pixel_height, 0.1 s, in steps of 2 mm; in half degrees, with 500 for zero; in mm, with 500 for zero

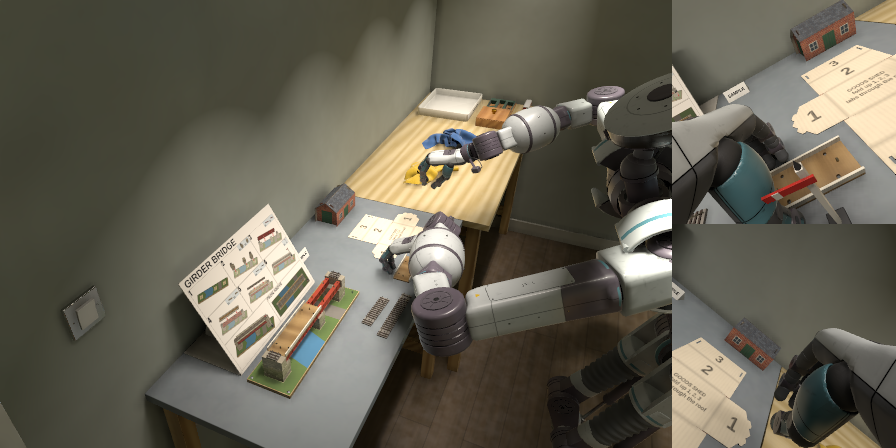R 323 916 1657, -25 94 23, -88 -32 35, 14, tips 21 41 153, 30 75 154, 5 75 154. L 204 1067 1342, 4 99 9, 90 1 -43, 66, tips 21 -15 153, 30 -101 154, 6 -101 154. Camera 1939, -1 55 84, 100 2 0

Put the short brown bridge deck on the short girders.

R429181512500500500499t500500500i500500500 L403269436500500500488t500493500i500504500m500505500
